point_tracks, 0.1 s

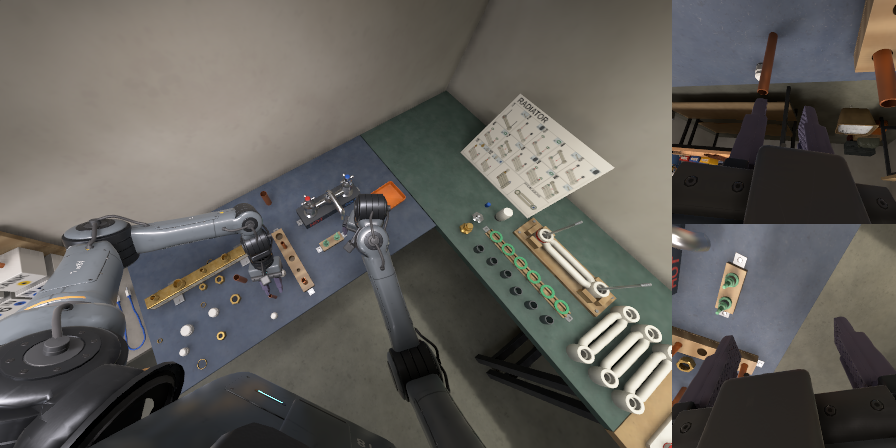R 82 38 749, 0 36 93, 93 35 -14, 94. L -213 222 797, 11 82 57, 98 -18 7, 34. Base. Head 22 69. Camera 944, 0 -36 -93
0: (364.9, 221.0, 0.638)
1: (344.0, 228.6, 0.757)
2: (377.2, 241.1, 0.742)
10: (263.1, 262.5, 0.729)
11: (280.9, 286.0, 0.799)
12: (265.3, 289.2, 0.795)
base: (0.000, 0.000, 0.000)
head: (0.382, 1.199)

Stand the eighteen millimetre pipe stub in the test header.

0: (365.0, 221.2, 0.637)
1: (344.0, 228.8, 0.757)
2: (377.3, 241.3, 0.742)
10: (277.0, 265.1, 0.716)
11: (290.4, 285.0, 0.802)
12: (274.9, 284.4, 0.802)
head: (0.384, 1.199)
